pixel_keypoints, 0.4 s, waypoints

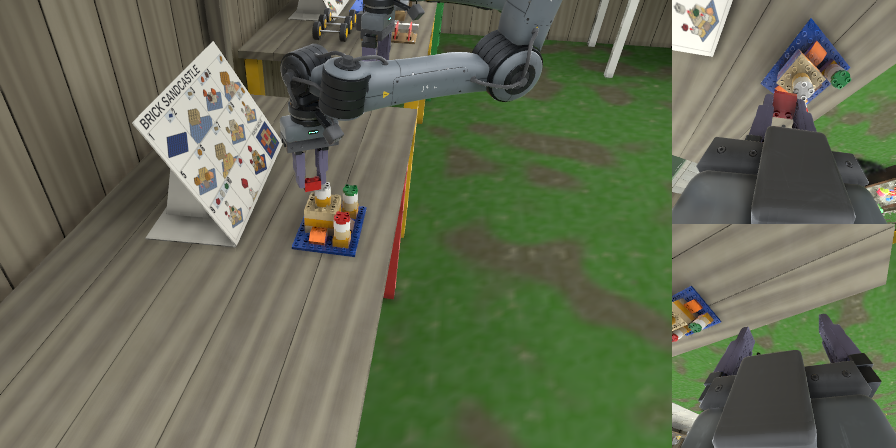R 92 -362 1156, 0 79 62, 37 -57 73, 94. L -48 -88 953, 0 79 62, 94 -20 26, 31. Base. Camera 660, 0 -79 -62

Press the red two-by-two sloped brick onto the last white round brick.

R542182500 L484337521491422511480421527 B500500500
